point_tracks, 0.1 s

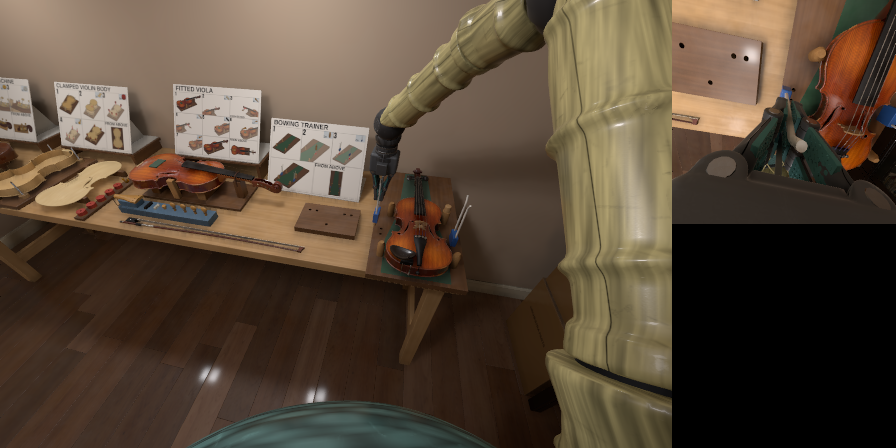R 145 -104 900, -1 74 68, 95 22 -23, 5. Base. Head -5 43. Camera 706, 0 -73 -68
0: (383.8, 158.8, 0.819)
1: (375.4, 190.7, 0.903)
2: (382.8, 192.2, 0.898)
base: (0.000, 0.000, 0.000)
head: (-0.087, 0.750)

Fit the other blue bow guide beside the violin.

0: (389.5, 161.9, 0.830)
1: (381.4, 193.4, 0.913)
2: (387.4, 194.3, 0.910)
